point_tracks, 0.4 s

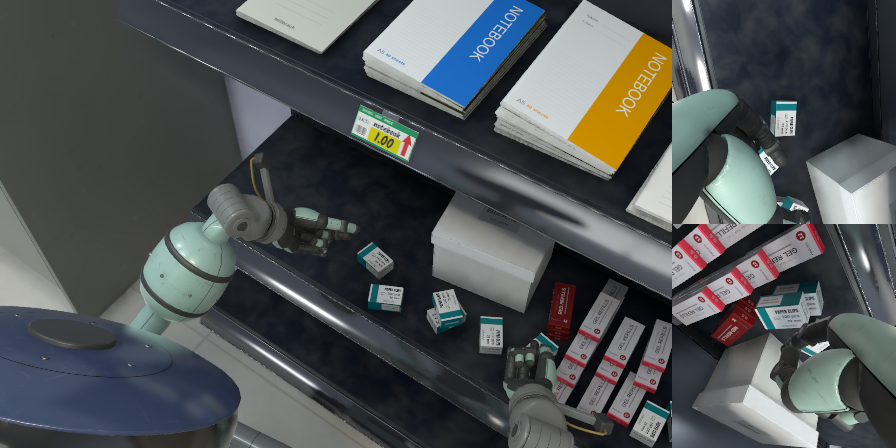R 299 160 1232, 14 -87 47, -4 47 88, 0, tips 33 78 95, 29 109 122, 6 40 64, -10 38 59. L 17 13 1331, 97 13 19, 22 -21 -95, 27, tips 15 -17 124, 15 -76 126, 6 -44 74, -10 -41 66. Camera 1250, -6 -61 -79
0: (532.5, 407.7, 1.175)
1: (536.7, 327.2, 1.223)
2: (533.3, 331.9, 1.241)
3: (0.033, 0.078, 0.095)
4: (0.029, 0.109, 0.122)
5: (0.006, 0.040, 0.064)
6: (-0.010, 0.038, 0.059)
10: (272.5, 221.5, 1.308)
11: (349.1, 228.2, 1.308)
12: (342.4, 234.0, 1.354)
13: (0.015, -0.017, 0.124)
14: (0.015, -0.076, 0.126)
15: (0.006, -0.044, 0.074)
16: (-0.010, -0.041, 0.066)

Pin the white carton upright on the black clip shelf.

0: (502.7, 387.4, 1.209)
1: (531.6, 319.1, 1.260)
2: (523.9, 322.2, 1.277)
3: (0.033, 0.079, 0.095)
10: (307.7, 233.4, 1.311)
11: (383.8, 230.0, 1.321)
12: (375.3, 242.9, 1.362)
13: (0.015, -0.018, 0.124)
